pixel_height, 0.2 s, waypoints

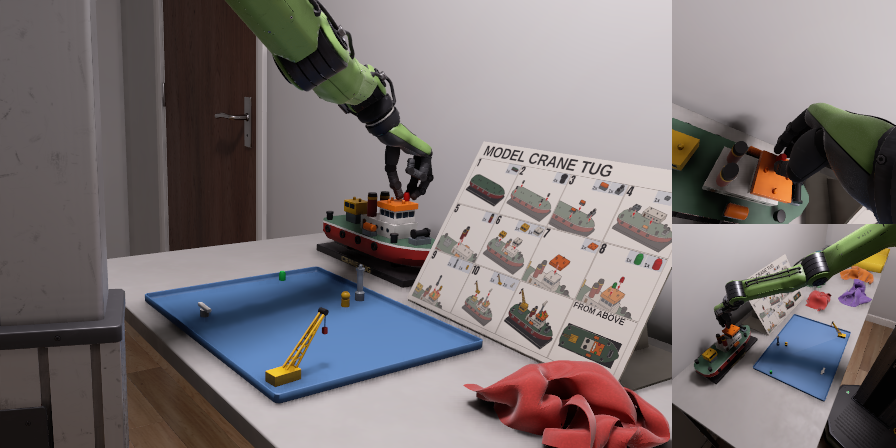R 139 245 1393, 0 100 0, 93 0 37, 10, tips 14 34 124, 24 57 125, 6 61 125, -11 43 56. Base. Camera 397, 1 22 98, 100 -2 0

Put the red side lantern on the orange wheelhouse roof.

R405191153500500500503t500500500i500504500m500500500r500499503 B500500500
